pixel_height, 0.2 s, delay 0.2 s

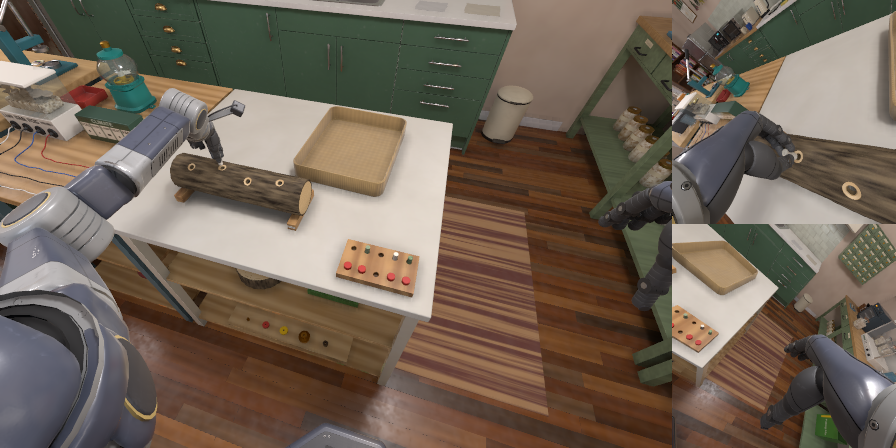R 349 305 206, 0 100 0, 27 0 96, 96, tips 15 -12 123, 21 106 124, 4 106 125, -13 107 122, -28 104 102. L -320 511 670, 3 100 7, 40 5 -92, 1, tips 15 -38 124, 25 -53 125, 6 -56 125, -10 -43 56, -22 -42 51. Camera 670, 0 77 64, 100 0 0

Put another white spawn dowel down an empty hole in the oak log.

R626255364500500500500 L216155157500500500499t500488496i498506497m500507497r500500500l501501500
